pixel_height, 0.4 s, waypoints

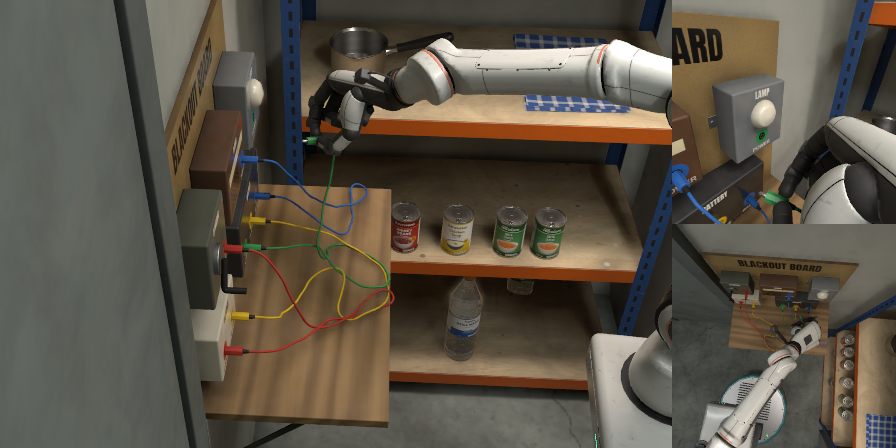R -28 920 1296, -50 86 -12, -36 -9 93, 0, tips 24 52 155, 27 79 157, 9 64 90, -14 61 80, -31 59 72. Base. Camera 1160, 0 65 76, 100 -1 0

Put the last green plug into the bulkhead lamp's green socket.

R292125228502535494500t501510496i501491495m500500500r500500499l501500500 B500500500
